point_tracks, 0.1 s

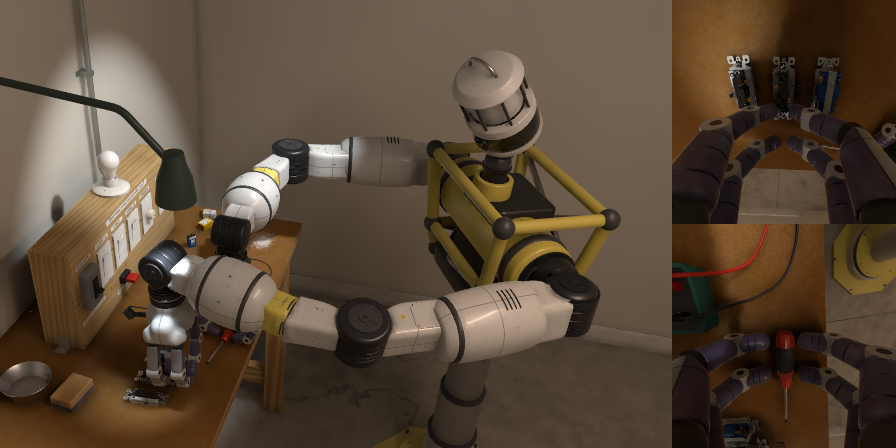R -297 306 1858, -8 84 53, 95 23 -22, 40, tips 29 -33 210, 29 33 211, -29 33 211, -29 -33 211. L -399 376 1660, -3 85 52, 13 -52 85, 16, tips 30 19 235, 29 -22 235, -29 -16 233, -29 16 233. Camera 2171, 8 -84 -53
0: (230.1, 298.0, 1.795)
1: (220.4, 328.4, 1.865)
2: (239.9, 334.0, 1.852)
3: (0.029, -0.033, 0.210)
4: (0.029, 0.033, 0.211)
5: (-0.029, 0.033, 0.211)
6: (-0.029, -0.033, 0.211)
10: (172.4, 335.4, 1.598)
11: (179.7, 366.6, 1.676)
12: (174.9, 376.6, 1.645)
13: (0.030, 0.019, 0.235)
14: (0.029, -0.022, 0.235)
15: (-0.029, -0.016, 0.233)
16: (-0.029, 0.016, 0.233)

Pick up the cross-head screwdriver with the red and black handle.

0: (230.1, 298.0, 1.795)
1: (220.3, 328.4, 1.865)
2: (240.0, 334.1, 1.852)
10: (174.1, 336.1, 1.598)
11: (180.3, 369.4, 1.669)
12: (177.7, 375.0, 1.652)
13: (0.030, 0.014, 0.233)
14: (0.029, -0.014, 0.233)
15: (-0.029, -0.014, 0.232)
16: (-0.029, 0.014, 0.232)
